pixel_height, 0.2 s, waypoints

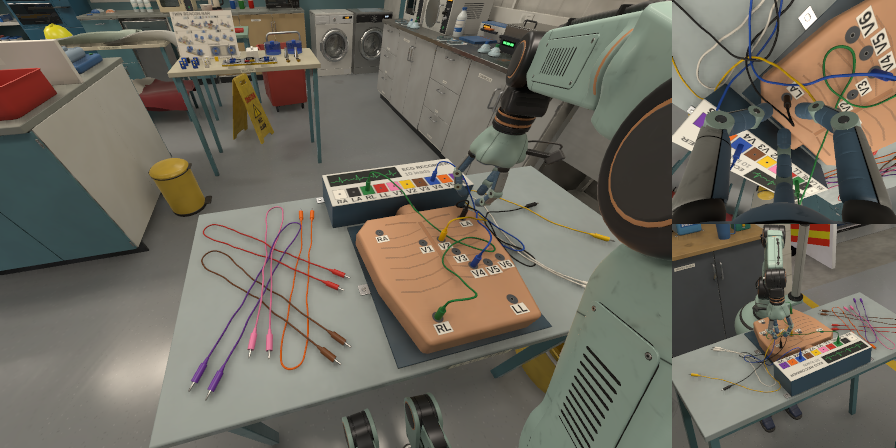R 310 350 435, -1 100 0, -85 -1 -53, 30, tips 0 -23 146, 20 11 147, -20 12 147. Base. Head -13 46. Camera 484, 0 72 70, 100 0 0

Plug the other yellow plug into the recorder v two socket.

R474192134500499500499t500500500i500500500m499500500 B500500500 E500500
